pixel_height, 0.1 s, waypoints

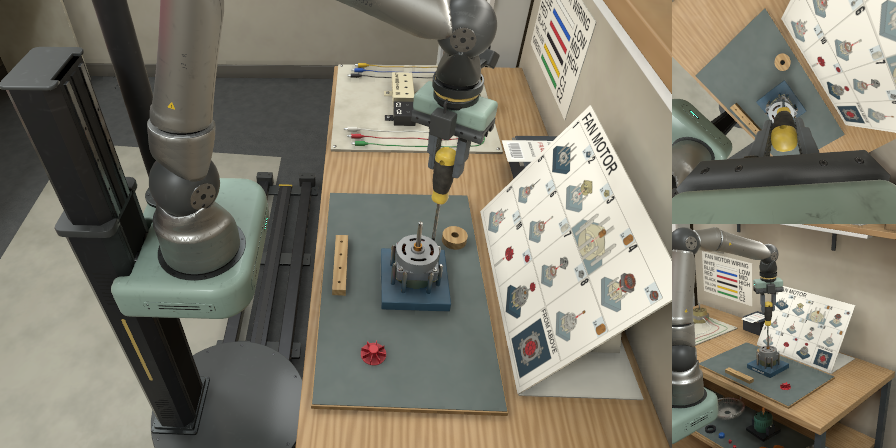R 164 539 691, 1 100 1, 83 0 -56, 31. Base. Camera 802, -1 69 72, 100 2 0

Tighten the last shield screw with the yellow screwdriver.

R444163263500422500491 B500500500
